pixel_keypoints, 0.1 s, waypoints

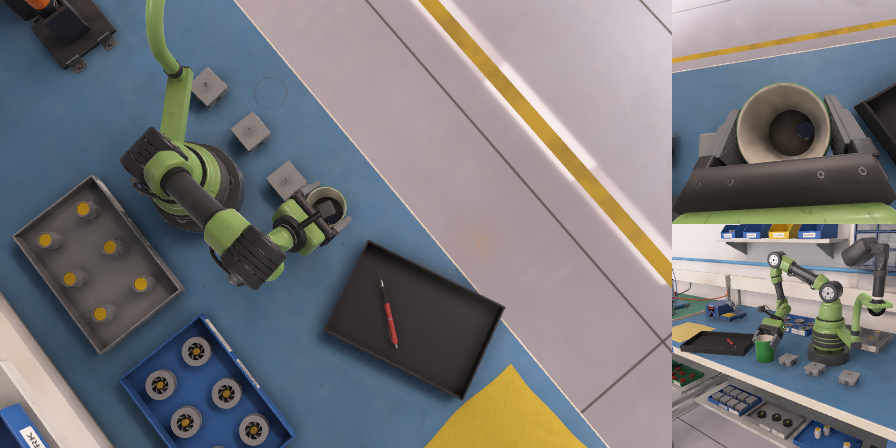R -17 -32 984, 60 -45 67, 66 75 -9, 78. Camera 1052, -1 -11 -99

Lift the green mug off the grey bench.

R448515488475446489505498489
